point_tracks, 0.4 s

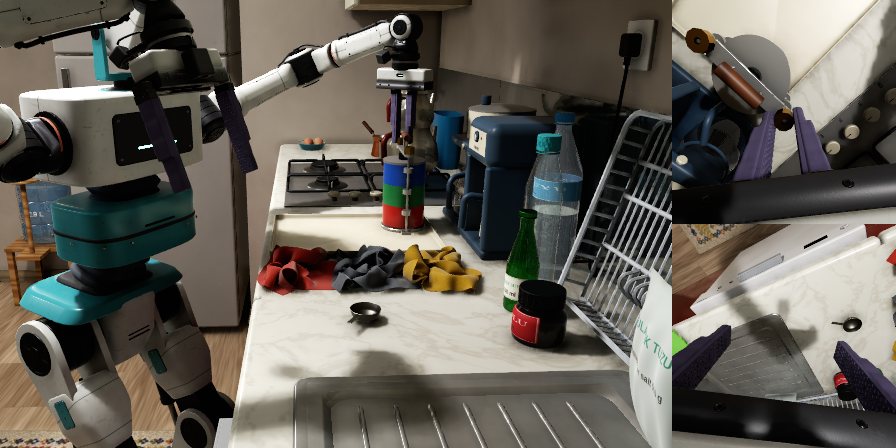R -163 -70 836, 32 94 9, 50 -25 83, 128. L 162 -209 1501, -1 96 29, -82 -17 54, 23. Base. Camera 446, 0 -96 -29
0: (185.1, 86.7, 0.825)
1: (176.3, 182.1, 0.774)
2: (248.8, 162.6, 0.897)
10: (403.3, 87.3, 1.467)
11: (393.7, 136.6, 1.513)
12: (409.1, 138.3, 1.490)
base: (0.000, 0.000, 0.000)

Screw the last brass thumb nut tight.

0: (185.1, 86.6, 0.825)
1: (176.4, 182.0, 0.774)
2: (248.9, 162.5, 0.897)
10: (403.3, 87.3, 1.467)
11: (398.5, 136.9, 1.509)
12: (404.2, 138.0, 1.494)
